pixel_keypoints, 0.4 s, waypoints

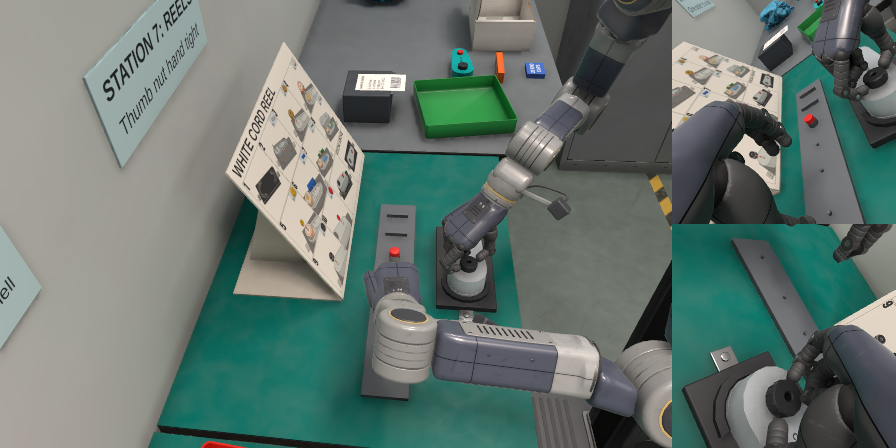R 235 76 969, 6 72 69, -89 35 -28, 22, tips 16 21 107, 17 72 108, 6 45 69, -10 42 61, -21 39 56. L 101 125 838, 5 45 89, 1 89 -45, 65, tips 15 -7 125, 24 -87 126, 7 -86 125, -10 -40 66, -21 -39 60. Base. Camera 794, -6 -72 -69

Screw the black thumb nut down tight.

R637490500631552506628574492t500500500i500500500m500499504r500498504l500500503 L568578499565662498562578501t500500500i500500500m500500500r500500499l500500500 B499500500
